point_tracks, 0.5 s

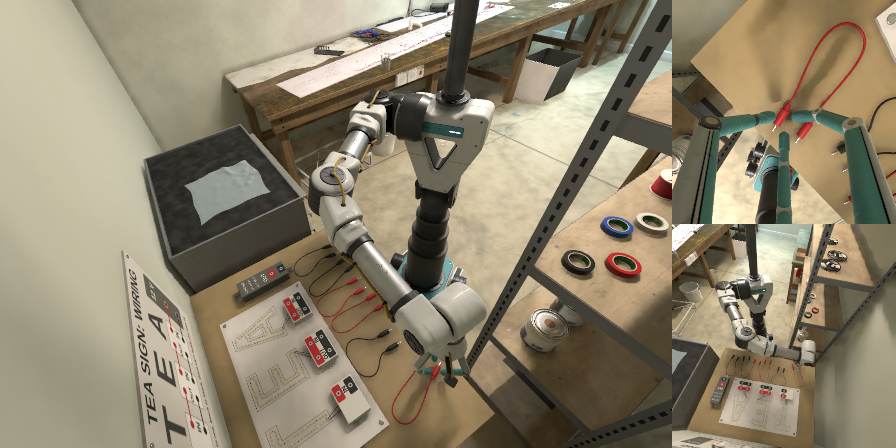R 244 349 749, 11 68 72, -79 -38 48, 25, tips 0 -19 200, 17 9 200, -16 10 200. Base. Camera 835, -11 -69 -72
0: (441.4, 346.6, 0.662)
1: (443.4, 371.3, 0.738)
2: (425.9, 360.1, 0.760)
3: (0.000, -0.019, 0.200)
4: (0.017, 0.009, 0.200)
5: (-0.016, 0.010, 0.200)
base: (0.000, 0.000, 0.000)

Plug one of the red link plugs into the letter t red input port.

0: (440.4, 350.1, 0.677)
1: (442.5, 374.1, 0.753)
2: (425.2, 363.0, 0.775)
3: (0.000, -0.019, 0.199)
